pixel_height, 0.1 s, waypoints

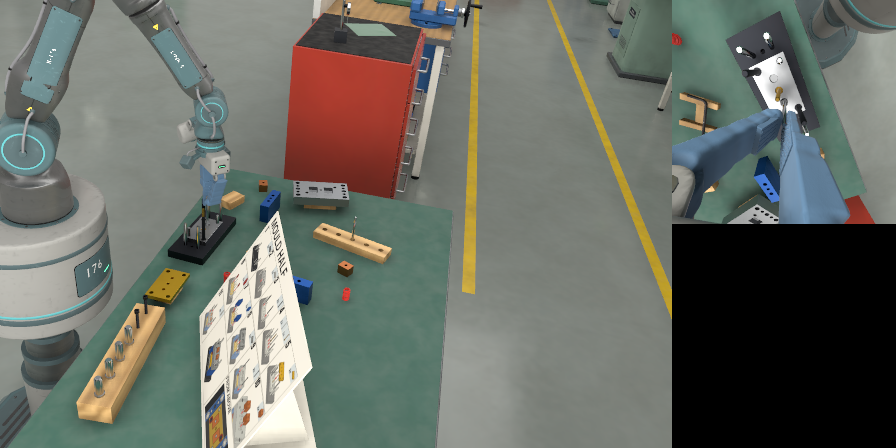R -223 825 1364, 0 100 1, -57 -1 82, 4. Base. Camera 924, 6 53 84, 99 -11 0

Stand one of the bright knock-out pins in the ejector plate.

R209202092501499500496 B500500500
